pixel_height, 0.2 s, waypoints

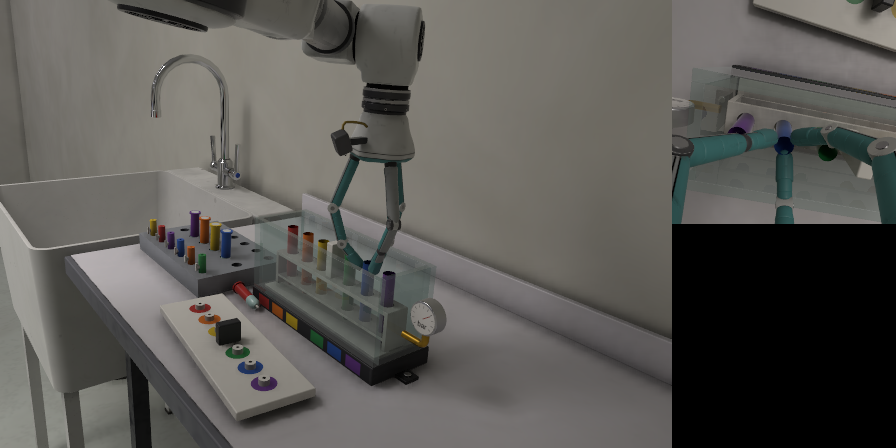R 61 280 713, -2 100 -2, -33 1 95, 12, tips 0 -13 199, 11 7 199, -10 6 199. Base. Camera 411, 2 30 95, 100 -5 0

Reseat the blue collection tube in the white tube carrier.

R369264129500500500488t500503500i496497499m504497499 B500500500
